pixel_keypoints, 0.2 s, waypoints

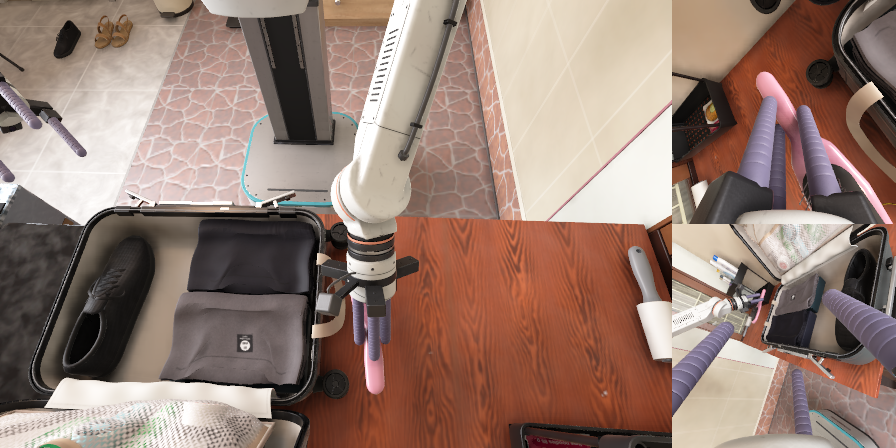R -494 -124 599, 69 72 -8, -72 67 -19, 116. L 57 183 549, 5 93 37, -86 -15 49, 30. Camera 1488, -5 -45 -89

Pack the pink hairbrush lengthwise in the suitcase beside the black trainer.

R164316500 L498560507491655503513667511
